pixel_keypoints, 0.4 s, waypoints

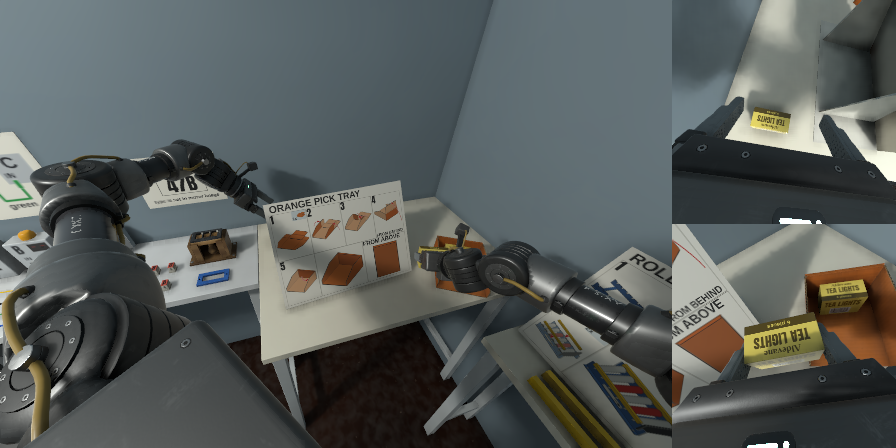R 284 97 689, 7 1 100, 100 6 -8, 81. L -223 -51 808, 64 46 61, 31 58 -76, 106. Base. Head 38 38. Camera 606, 0 -79 -61

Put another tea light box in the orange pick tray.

R646538568614529560645537547 L400472552431514552428483546 B500500500
